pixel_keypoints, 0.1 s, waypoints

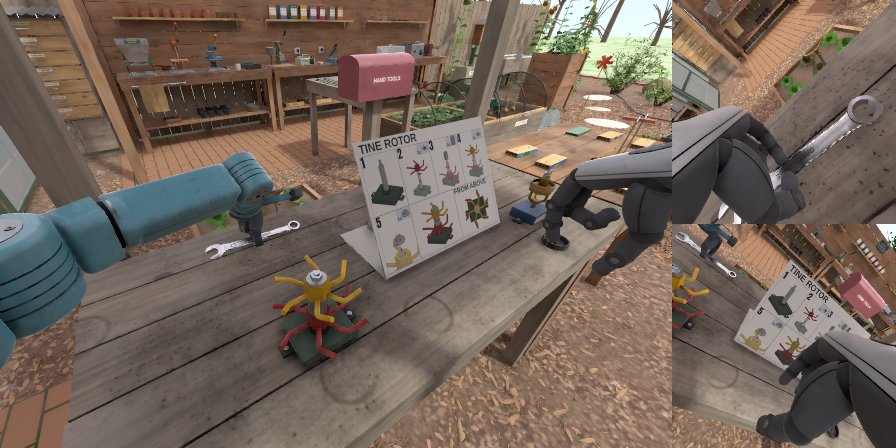R 274 25 318, 1 81 58, -28 -56 78, 26, tips 15 18 125, 15 76 126, 7 43 74. L -188 40 644, 2 84 55, 55 45 -70, 4, tips 18 -32 107, 19 -59 107, 6 -45 63. Base. Head -4 35. Camera 461, 0 -82 -57

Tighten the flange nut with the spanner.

R777384546744542566694513537t500499500i500501500m500500500 L424427392434512395432507393t500496497i500505498m500500500 B500500500
